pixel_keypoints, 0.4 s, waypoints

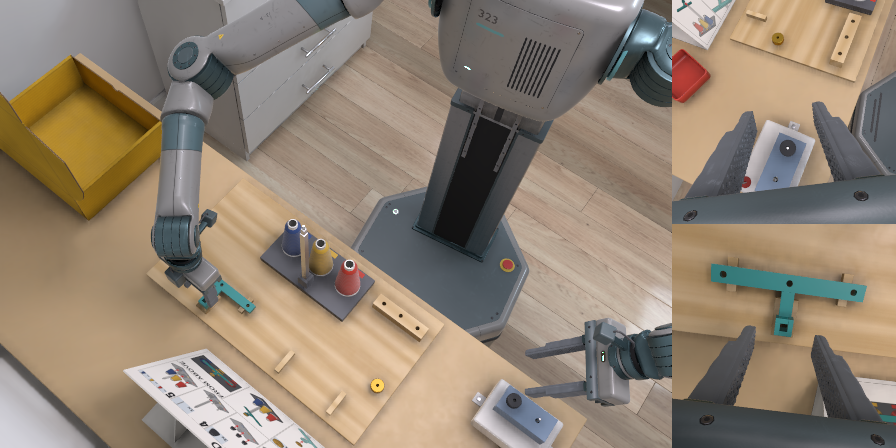R -286 141 1396, -1 46 89, 78 56 -28, 58. L 350 262 1163, -59 30 75, 14 -88 46, 58. Camera 1403, 2 -46 -89

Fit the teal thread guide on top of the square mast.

R354568508352586507378617507 L756706500696688500696753500
